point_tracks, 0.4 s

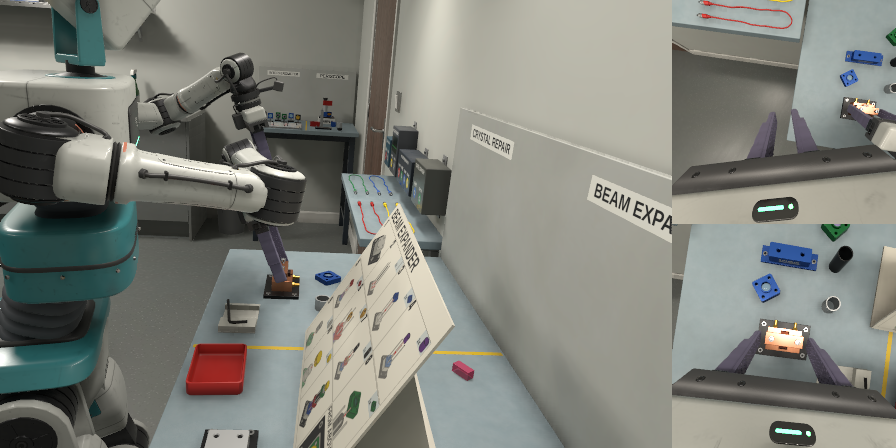R -122 96 1118, 28 90 32, 5 32 -95, 84. L -173 -138 1295, 23 88 41, 34 32 -89, 28. Base. Camera 497, 6 -95 -31
0: (262.0, 217.0, 1.080)
1: (281.1, 257.4, 1.167)
2: (278.6, 276.2, 1.068)
10: (253.6, 123.9, 1.246)
11: (269.6, 171.3, 1.274)
12: (265.5, 167.1, 1.316)
base: (0.000, 0.000, 0.000)

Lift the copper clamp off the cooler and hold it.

0: (262.0, 217.0, 1.080)
1: (280.8, 259.7, 1.154)
2: (278.9, 273.5, 1.081)
10: (253.6, 124.0, 1.246)
11: (269.6, 171.3, 1.274)
12: (265.5, 167.2, 1.316)
